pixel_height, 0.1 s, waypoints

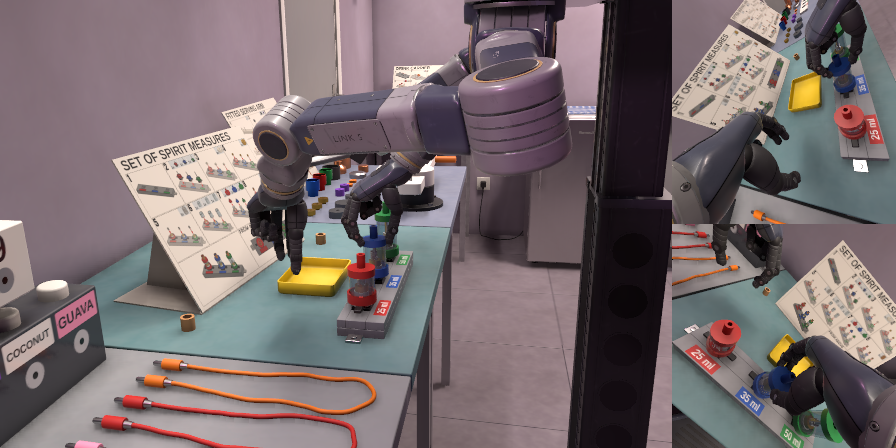R 55 338 1052, 0 100 1, -100 0 5, 34, tips 15 23 124, 24 70 125, 7 74 125, -10 43 55, -22 42 51. L -80 313 892, 0 100 0, 27 0 -96, 52, tips 15 -13 124, 23 -80 125, 6 -80 125, -10 -41 66, -22 -39 59. Base. Camera 447, -1 28 96, 100 4 0

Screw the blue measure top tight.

R374237108500501500486t499500500i500499500m500499500r500499500l500500500 L290257133500501500501t500500500i501501500m500499500r500500500l501500500 B500500500
